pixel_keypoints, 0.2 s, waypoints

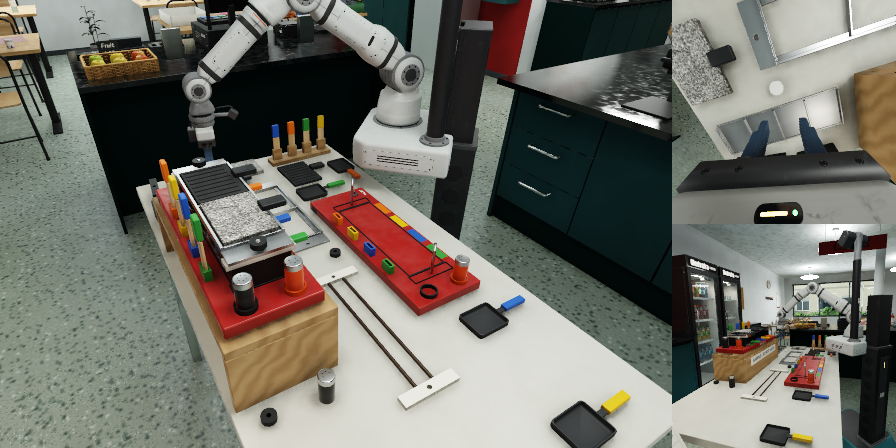R -374 -181 1315, 0 83 56, 31 53 -79, 43. Base. Camera 719, 0 -83 -56

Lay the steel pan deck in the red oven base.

R355370520361421513364431526 B500500500
